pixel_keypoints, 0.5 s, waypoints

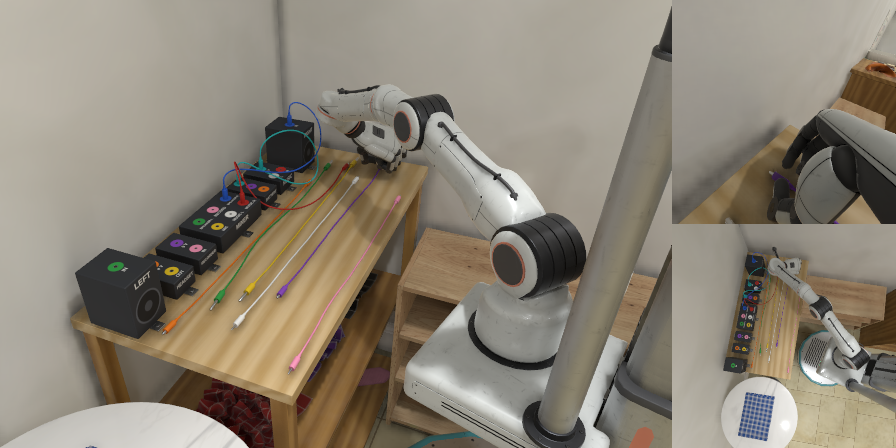R 138 -182 1675, 3 53 85, 100 3 -6, 7, tips 25 46 155, 25 87 157, 9 62 105, -14 57 94, -30 55 85. Base. Camera 1620, 1 -84 -55

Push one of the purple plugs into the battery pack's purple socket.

R546379506541417506546417506t500500500i500500500m500500500r500500500l500500500 B500500500
